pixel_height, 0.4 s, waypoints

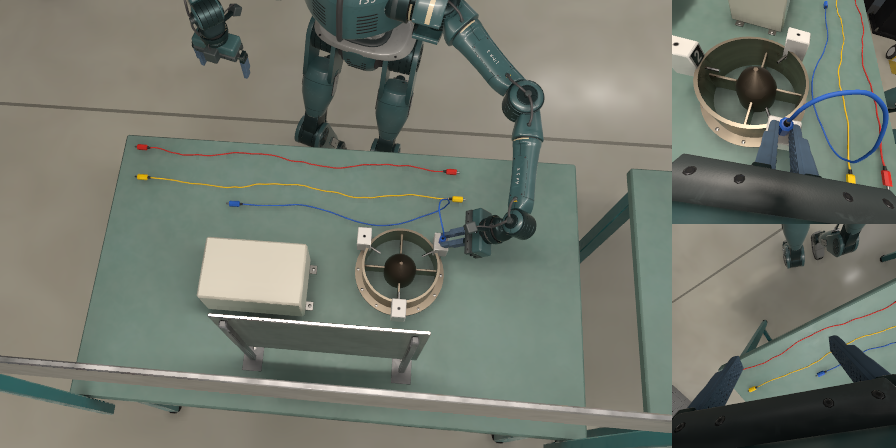R -325 1418 964, 0 100 0, 94 0 -34, 110. L 234 1569 541, -70 71 7, 10 -1 100, 14. Base. Camera 1691, -3 94 35, 100 3 0

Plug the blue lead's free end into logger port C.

R224065272500500500460 L446239123500500500526 B500500500
